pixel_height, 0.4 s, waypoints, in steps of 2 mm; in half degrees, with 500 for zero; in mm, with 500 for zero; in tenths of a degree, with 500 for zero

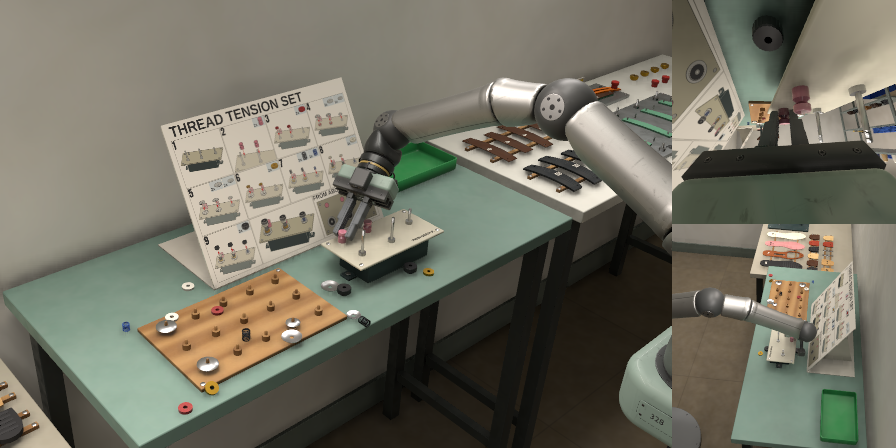R 49 766 1289, -39 64 -66, 86 0 -51, 15. Base. Camera 1685, 2 50 86, 100 -4 0

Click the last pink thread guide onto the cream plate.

R344236453500500499492
